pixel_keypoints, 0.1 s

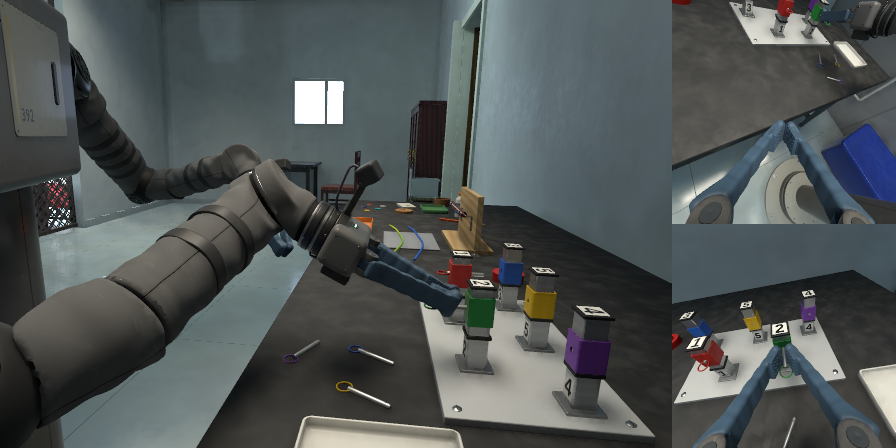R 134 91 510, 87 49 -2, -13 19 -97, 4. L -106 50 847, 45 76 -47, -65 -8 -75, 0. Camera 1103, 2 -98 -20

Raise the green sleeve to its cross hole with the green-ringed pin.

R526539498610605494613615503 L425470500
